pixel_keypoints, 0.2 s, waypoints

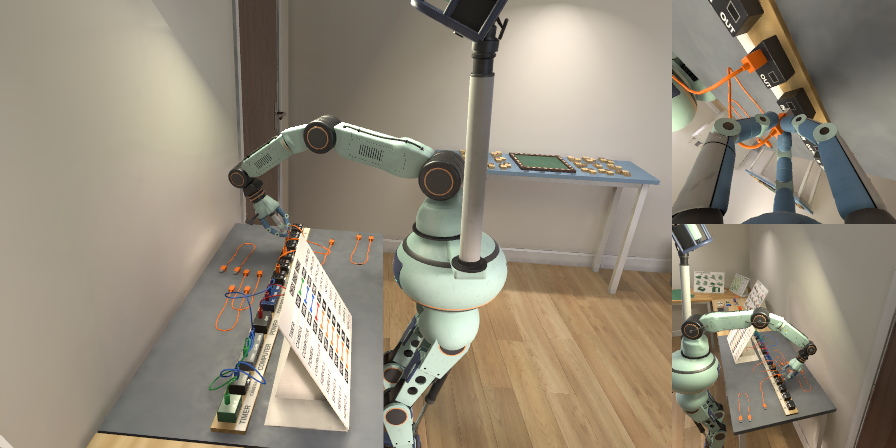R -184 32 1763, 53 79 30, -34 -12 93, 8, tips 0 -16 146, 4 2 145, -14 9 146. Base. Camera 843, 4 -91 -41

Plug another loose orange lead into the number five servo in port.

R428471500448513503446512497t500504498i500500500m505494497 B500500500
